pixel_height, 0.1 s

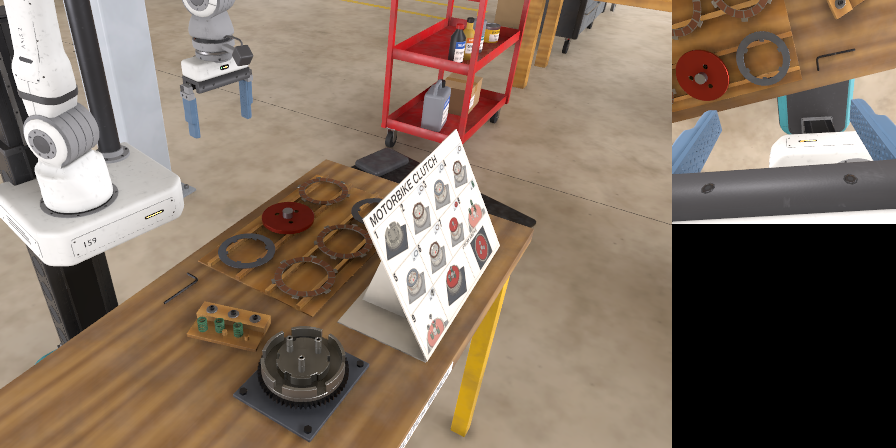R -198 447 963, 0 100 0, -68 0 -74, 108. Base. Camera 803, 2 57 82, 100 -3 0

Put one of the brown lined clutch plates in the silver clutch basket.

R244125351500484500462 B500500500
